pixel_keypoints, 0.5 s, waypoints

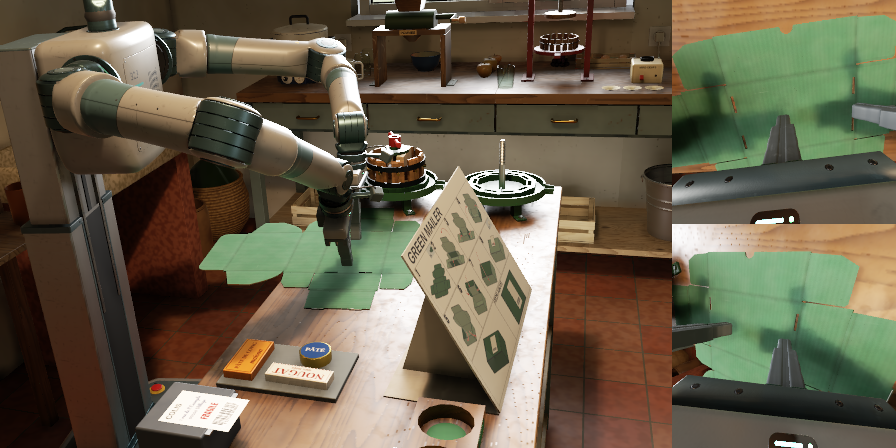R 24 79 1647, 13 68 72, -12 73 -67, 0. L 48 24 1768, 6 94 33, -17 33 -93, 0. Base. Camera 747, -7 -92 -39

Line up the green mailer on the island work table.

R503497500 L516442501 B500500500
